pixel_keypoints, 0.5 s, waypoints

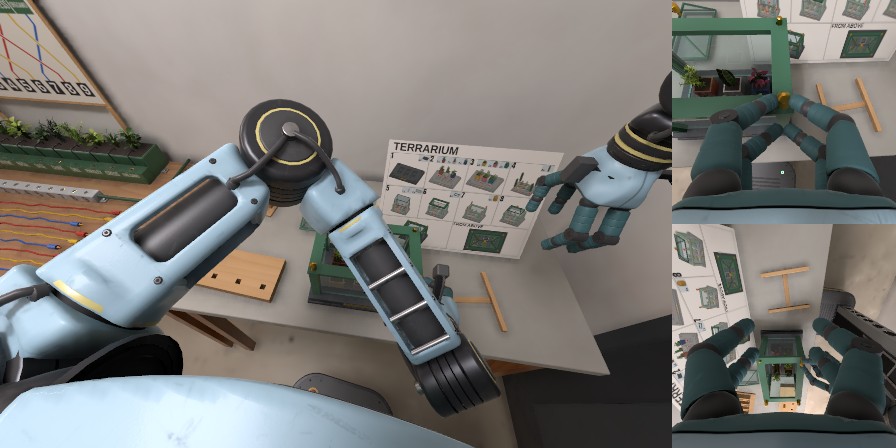R 350 1 391, 0 60 80, -15 79 -60, 60, tips 19 -38 131, 19 38 131, -19 38 131, -19 -38 131. L 166 130 485, 16 -16 97, 98 14 -14, 9, tips 18 12 131, 19 -13 131, -19 -8 129, -19 7 129. Base. Head 15 53. Camera 634, 0 -60 -80

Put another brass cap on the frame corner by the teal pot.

R784411499705470504725532498t500500500i500501500m500501500r500500500 L595645504586598505576595502t500498499i501503499m500500500r500500500 B500500500
